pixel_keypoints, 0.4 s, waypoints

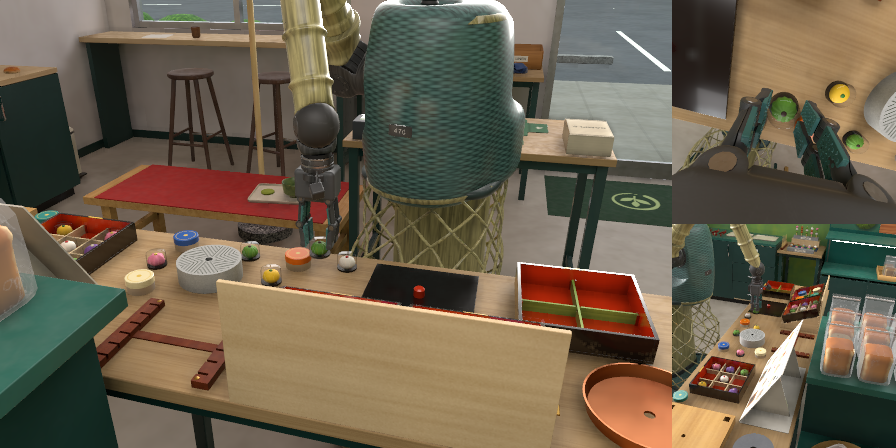R -34 23 1180, 1 91 42, -96 -11 26, 41. Base. Camera 1460, -1 -91 -42

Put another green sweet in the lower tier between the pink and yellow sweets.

R414419537430501537406497535 B500500500
